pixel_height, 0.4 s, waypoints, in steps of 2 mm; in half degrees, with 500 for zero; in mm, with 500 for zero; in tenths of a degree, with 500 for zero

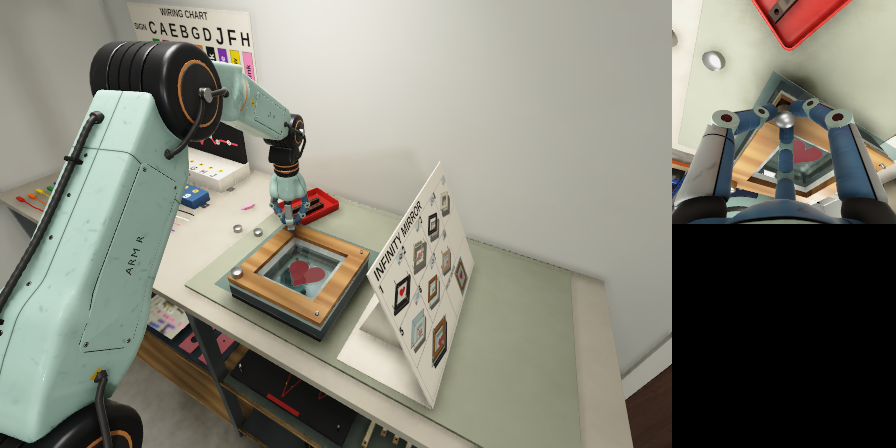R -106 513 673, 1 100 0, 90 -1 -44, 20, tips 0 -17 146, 18 6 146, -14 12 146. Base. Camera 1445, 2 61 79, 100 -3 0

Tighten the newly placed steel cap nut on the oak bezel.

R290220467500500500485t500506498i490498496m507493496 B500500500
